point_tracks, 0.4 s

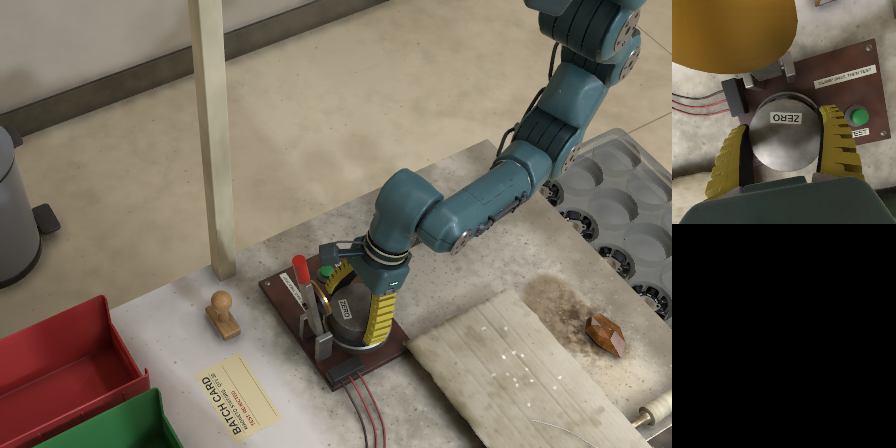R 26 135 1470, -30 71 64, -53 -68 51, 79. Base. Camera 1274, 5 -63 -78
0: (378.8, 258.0, 1.394)
1: (370.5, 338.6, 1.444)
2: (334.7, 290.0, 1.495)
base: (0.000, 0.000, 0.000)

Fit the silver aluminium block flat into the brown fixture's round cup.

0: (377.3, 263.3, 1.404)
1: (367.5, 340.7, 1.457)
2: (335.3, 296.9, 1.503)
